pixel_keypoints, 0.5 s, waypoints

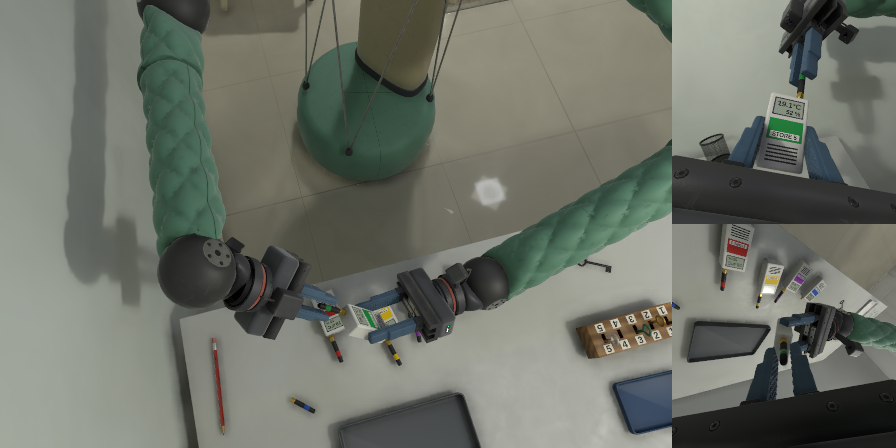R -18 121 677, 69 32 65, 45 -89 -5, 16. L 52 153 725, -94 26 -24, -35 -64 68, 44. Camera 923, 0 -32 -95

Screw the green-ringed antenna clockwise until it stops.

R421594500490636482483607519 L599610500525625495539665505
